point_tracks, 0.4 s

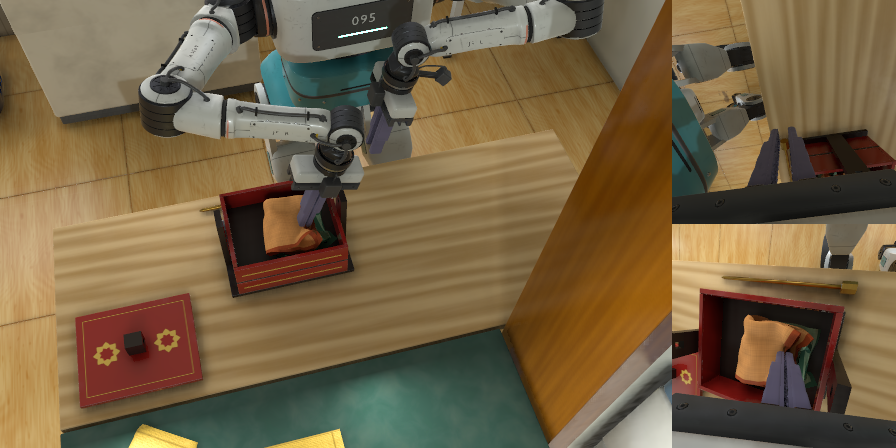R -61 -11 1367, -30 58 75, 92 -3 39, 2. L 79 -166 1424, -20 58 79, 24 81 -54, 15. Base. Camera 1227, 1 -55 -84
0: (321.5, 178.9, 1.277)
1: (298.9, 217.5, 1.363)
2: (309.2, 217.2, 1.372)
10: (389.0, 100.2, 1.330)
11: (375.9, 148.7, 1.415)
12: (371.2, 136.1, 1.434)
base: (0.000, 0.000, 0.000)

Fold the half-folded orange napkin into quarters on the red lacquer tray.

0: (328.1, 178.7, 1.281)
1: (302.3, 216.9, 1.365)
2: (311.6, 217.0, 1.373)
10: (389.1, 100.1, 1.330)
11: (376.0, 148.6, 1.415)
12: (371.3, 135.9, 1.434)
